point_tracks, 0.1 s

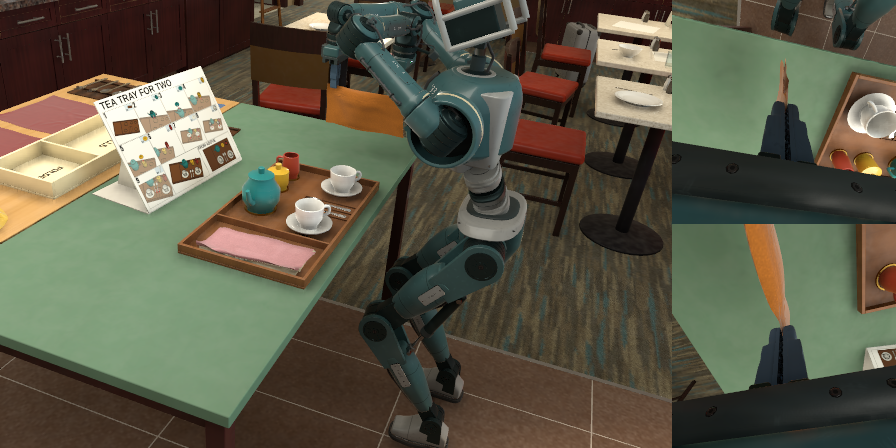R -5 -428 1918, -8 87 49, -37 43 -82, 2. L 185 -379 1862, -8 87 49, -37 43 -82, 2. Base. Camera 810, 8 -87 -49
0: (336.7, 43.0, 1.859)
1: (334.7, 81.7, 1.927)
2: (332.1, 83.5, 1.909)
10: (402.9, 54.6, 1.803)
11: (396.5, 96.1, 1.853)
12: (398.7, 94.1, 1.871)
base: (0.000, 0.000, 0.000)

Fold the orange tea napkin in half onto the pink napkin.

0: (337.6, 32.4, 1.843)
1: (335.5, 71.9, 1.910)
2: (333.1, 73.5, 1.894)
10: (404.3, 43.6, 1.788)
11: (397.8, 85.8, 1.838)
12: (400.0, 83.8, 1.857)
